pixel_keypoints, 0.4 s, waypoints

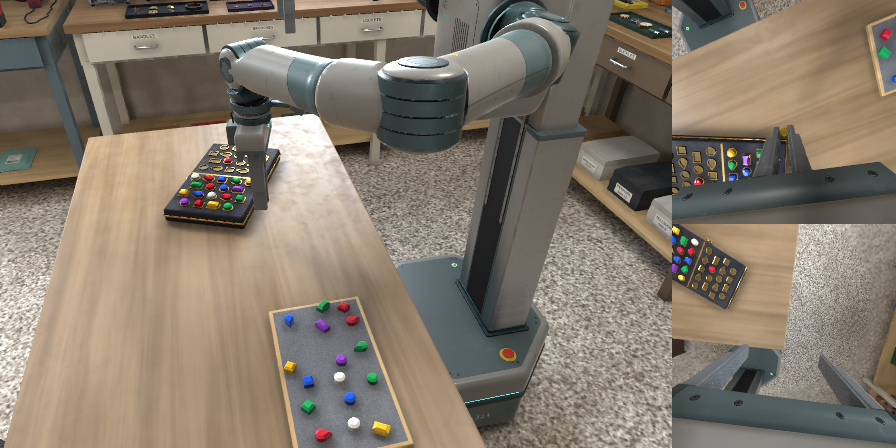R -121 -498 1274, 0 80 60, -21 -59 78, 128. L -140 -45 983, 0 80 60, 1 60 -80, 14. Base. Camera 629, 0 -80 -60

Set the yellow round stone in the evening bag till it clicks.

R446126500454207500446182500 L413329609418413609420406596 B500500500
